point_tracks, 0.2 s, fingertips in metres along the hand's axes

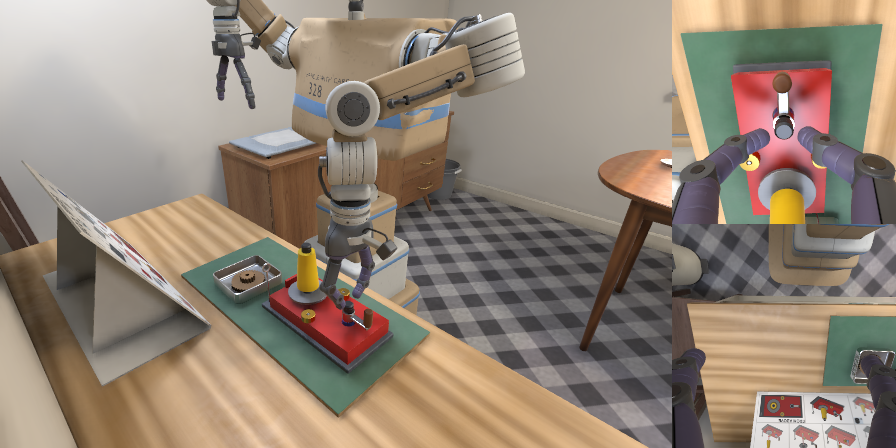R -251 -313 989, 1 88 47, 68 34 -65, 126, tips 0 -74 146, 0 74 147. L 21 120 664, 0 88 47, -71 33 -62, 23, tips 0 20 146, 0 -20 147. Base. Camera 522, 0 -88 -47
0: (228.2, 45.3, 0.933)
1: (220.0, 94.0, 1.037)
2: (250.4, 101.9, 0.942)
3 thumb: (0.000, -0.074, 0.146)
4 index: (0.000, 0.074, 0.147)
10: (348.9, 232.0, 0.608)
11: (338.9, 300.3, 0.651)
12: (356.4, 289.0, 0.677)
13 thumb: (0.000, 0.020, 0.146)
14 index: (0.000, -0.020, 0.147)
base: (0.000, 0.000, 0.000)

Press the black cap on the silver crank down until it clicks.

0: (228.1, 45.3, 0.933)
1: (220.0, 94.1, 1.037)
2: (250.4, 101.9, 0.942)
10: (348.8, 230.7, 0.607)
11: (339.1, 299.2, 0.650)
12: (356.5, 288.0, 0.676)
13 thumb: (0.000, 0.019, 0.146)
